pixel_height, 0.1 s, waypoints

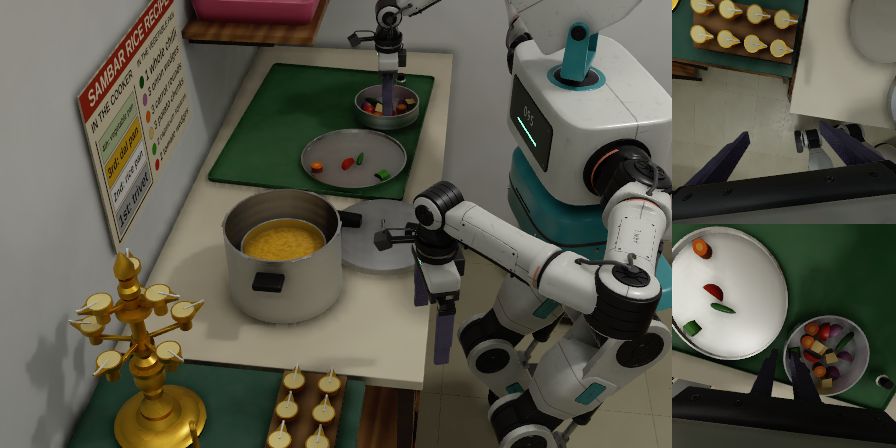R 103 1113 1882, 0 100 0, 4 0 100, 24. L 135 1032 1016, 0 100 0, -16 0 99, 128. Base. Camera 1190, -2 62 78, 100 3 0

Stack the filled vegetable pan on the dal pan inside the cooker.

R386106077500499501500 L430326158 B500500500
